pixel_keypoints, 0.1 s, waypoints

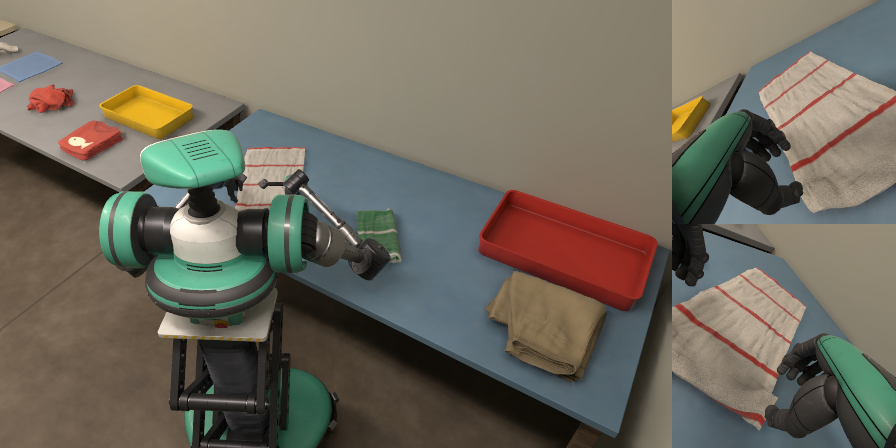R -153 -84 1843, -5 64 77, -7 -77 63, 40, tips 15 19 124, 21 74 126, 4 75 125, -12 75 122, -28 77 109. L -346 -106 1874, 13 63 77, -11 78 -62, 40, tips 15 -19 124, 21 -74 125, 4 -74 125, -12 -75 121, -28 -76 109. Base. Camera 1296, -3 -73 -68

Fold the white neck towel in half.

R454405520454450521454434517t500499500i500501500m500500500r499499500l500500500 L391404511399448512403429511t500500500i500500500m500499500r500500500l500500500 B500500500
